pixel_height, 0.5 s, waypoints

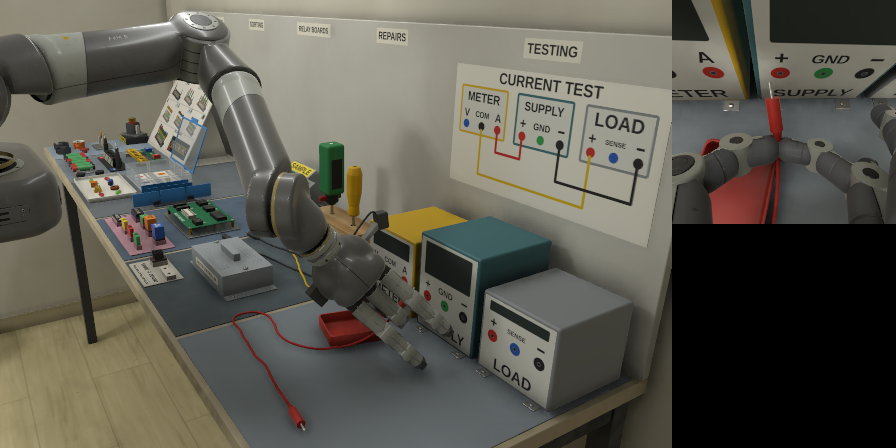R 94 466 842, 61 75 26, 44 -5 -90, 0, tips 0 -16 159, 30 90 178, 0 4 161, -30 90 178. Base. Camera 509, 0 35 94, 100 0 0

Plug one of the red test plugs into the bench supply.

R389316047491506519500t500511494i500504498m500485491r500504499
